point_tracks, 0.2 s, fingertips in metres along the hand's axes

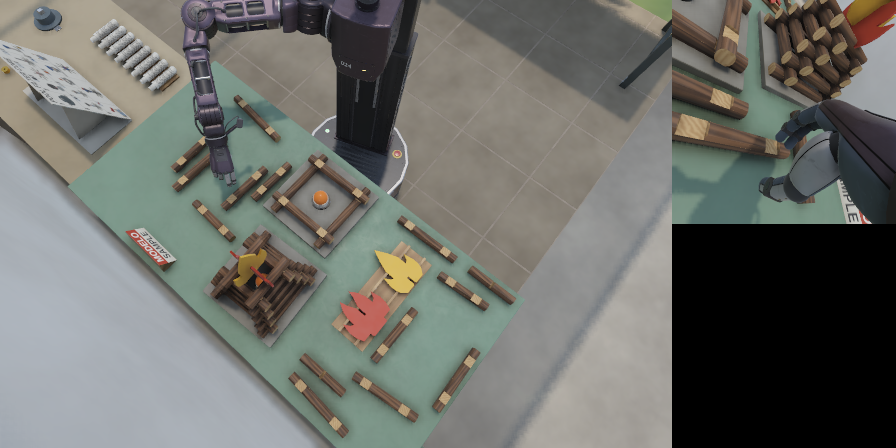R -335 -153 1253, -14 39 91, 30 89 -34, 41, tips 13 13 104, 20 66 105, 6 66 105, -8 33 55, -18 33 50. Base. Camera 1225, 0 -31 -95
0: (223.7, 153.0, 1.144)
1: (226.1, 166.0, 1.263)
2: (230.2, 182.4, 1.242)
3 thumb: (0.013, 0.013, 0.104)
4 index: (0.020, 0.066, 0.105)
5 middle: (0.006, 0.066, 0.105)
6 ring: (-0.008, 0.033, 0.055)
7 little: (-0.018, 0.033, 0.050)
base: (0.000, 0.000, 0.000)

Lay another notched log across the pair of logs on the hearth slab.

0: (209.9, 145.2, 1.158)
1: (210.7, 160.3, 1.275)
2: (218.5, 175.2, 1.257)
3 thumb: (0.013, 0.013, 0.105)
5 middle: (0.006, 0.067, 0.105)
